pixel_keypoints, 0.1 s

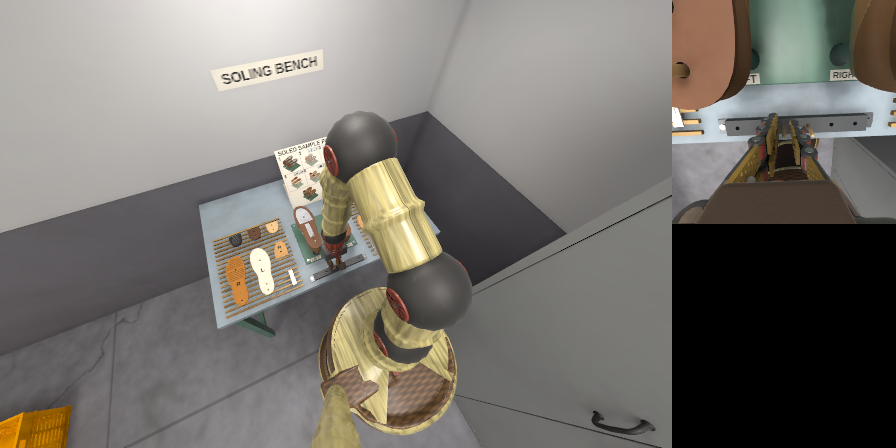R -8 173 971, 0 53 85, 91 -34 22, 18. Base. Camera 955, 0 -53 -85

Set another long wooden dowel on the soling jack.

R497540500495559502499556498 B500500500
